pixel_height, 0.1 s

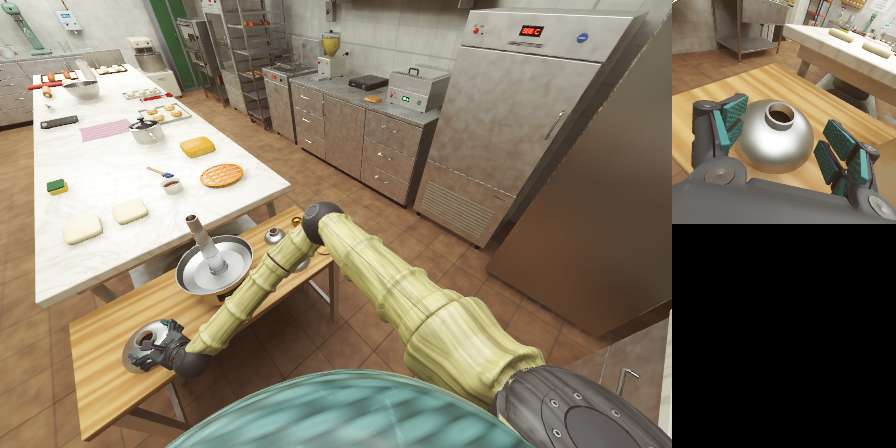R -559 768 282, -85 41 34, 37 0 93, 94. Camera 863, 0 69 72, 100 0 0

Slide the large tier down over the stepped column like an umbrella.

R148339084500500500500
